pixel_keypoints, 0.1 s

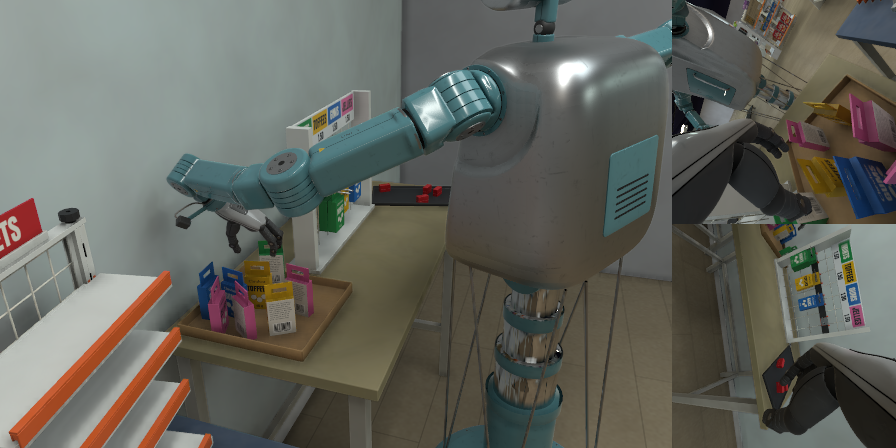R 538 -165 1693, -3 57 82, -100 2 -5, 24, tips 15 20 124, 15 74 126, 6 43 74. L -178 54 1249, 8 72 69, -99 -1 13, 67, tips 15 -6 125, 24 -87 125, 7 -88 125. Base. Camera 703, -4 -91 -40

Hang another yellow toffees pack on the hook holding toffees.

R690375500t501500500i500500500m500500500 L408475501398534501439536500t500500500i500500500m500500500 B500500500
